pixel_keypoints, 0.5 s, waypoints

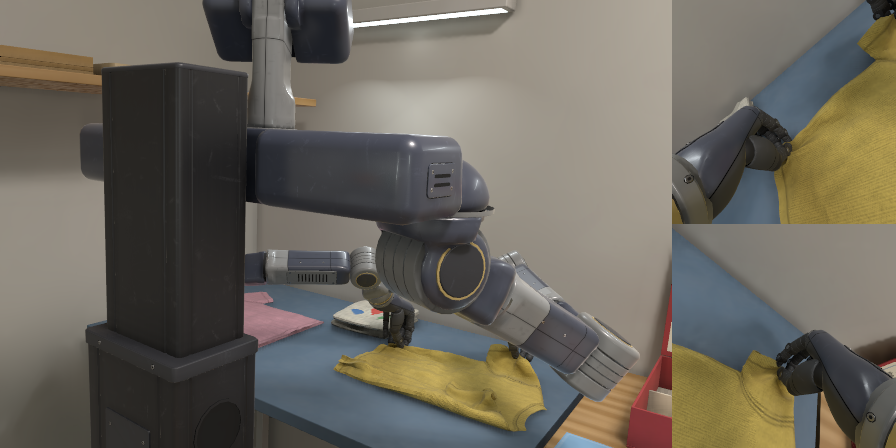R 378 272 1198, 1 98 20, 61 -16 77, 0, tips 16 48 121, 26 55 125, 4 53 124, -12 50 122, -28 53 109. L 145 273 1295, 1 98 22, -62 18 -77, 0, tips 18 -47 121, 21 -60 126, 4 -52 123, -12 -52 122, -28 -53 109. Base. Camera 484, 4 -99 -16

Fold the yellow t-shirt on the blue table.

R673597464670681471673675471t504524486i494482492m501492497r500499500l500499500 L557601483557676492562671491t502476486i499522491m501506498r500501500l500500500 B500500500
